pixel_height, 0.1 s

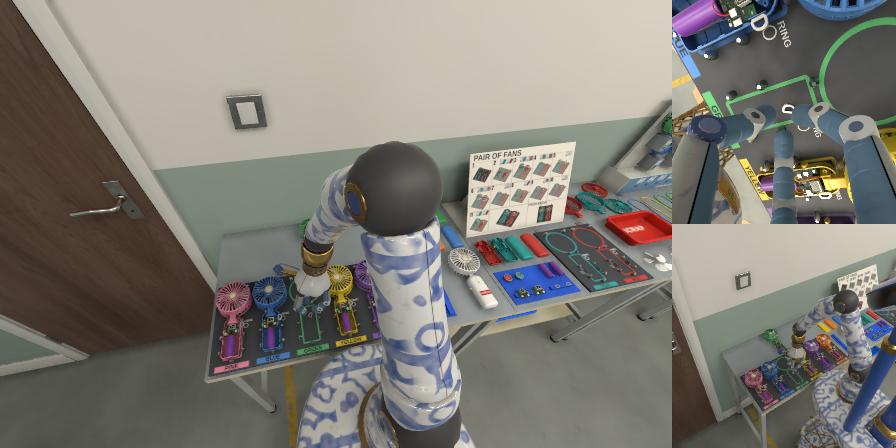R -74 674 325, -15 97 -19, 62 24 74, 16, tips 0 -16 147, 14 8 146, -14 8 147. Base. Camera 731, 0 73 69, 100 0 0

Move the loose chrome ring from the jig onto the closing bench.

R307305056499483499501t500500500i501500500m500500500 B500500500
